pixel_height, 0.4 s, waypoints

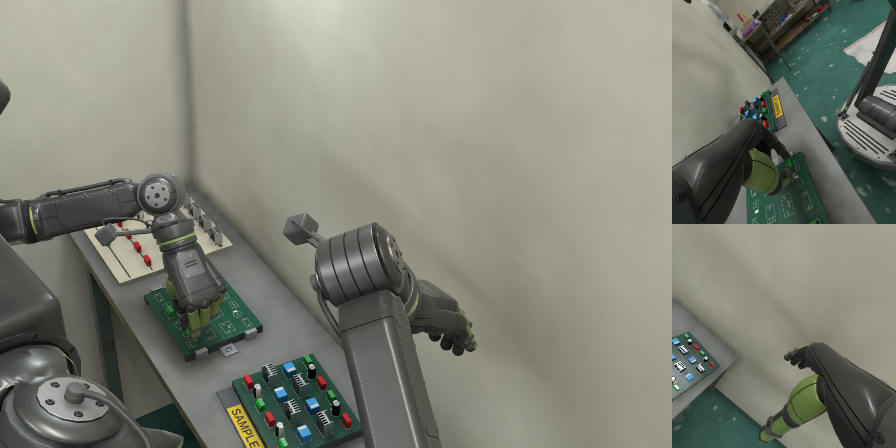R 112 631 615, 0 100 0, 74 0 68, 96, tips 15 -12 123, 21 106 124, 4 106 125, -13 107 122, -28 104 102. L -180 893 914, -1 100 0, -59 0 81, 3, tips 15 -33 124, 17 -58 125, 6 -46 63, -10 -42 56, -22 -42 51. Base. Camera 940, 3 59 81, 100 -6 0

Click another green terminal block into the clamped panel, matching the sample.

R403358309 L190332042500500500497t502485495i502515494m500500500r500500500l500500500 B500500500
